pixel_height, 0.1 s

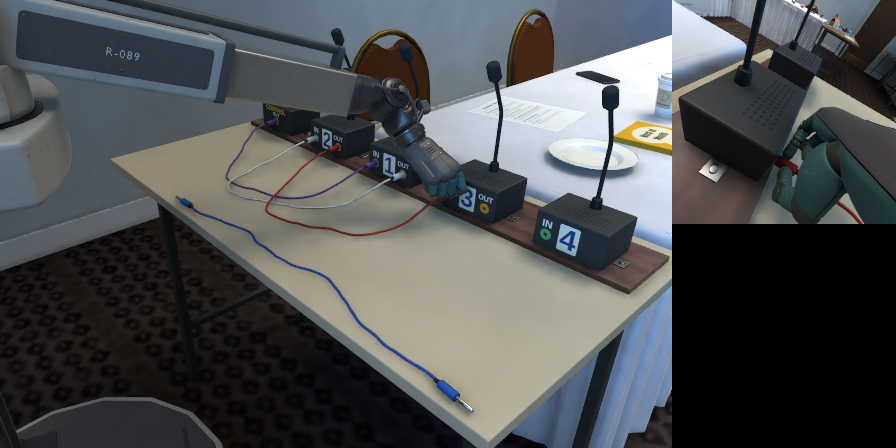R 215 515 1023, 17 97 15, 67 0 -74, 0, tips 14 36 105, 19 59 105, 7 33 70, -8 29 65, -17 31 57. Base. Camera 549, 0 49 87, 100 1 0

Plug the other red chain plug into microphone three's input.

R444198033500500500500t500496500i499502501m500500500r500501500l500500501 B500500500
